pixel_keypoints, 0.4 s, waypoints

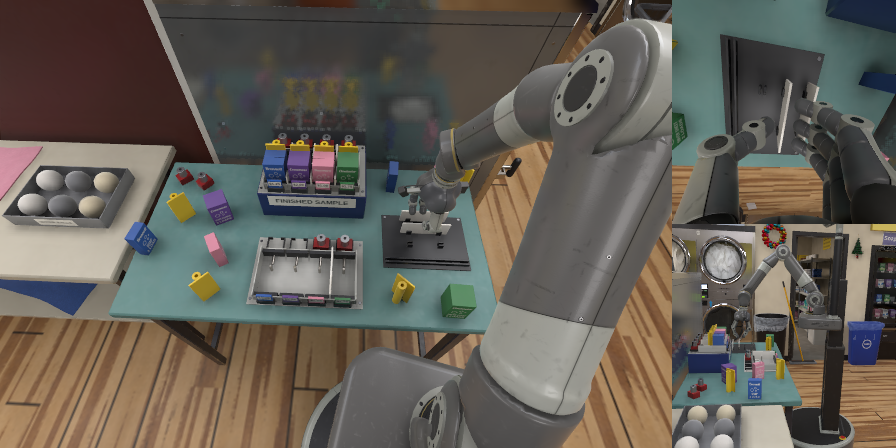R 249 -22 902, -1 46 89, -5 -88 46, 24, tips 0 -24 176, 30 22 178, 0 23 179, -30 23 178. Base. Head 15 56. Camera 1704, 0 -56 -83

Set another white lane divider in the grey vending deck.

R604453523592496523591479519t500500500i500500500m500500500r500499500 B500500500
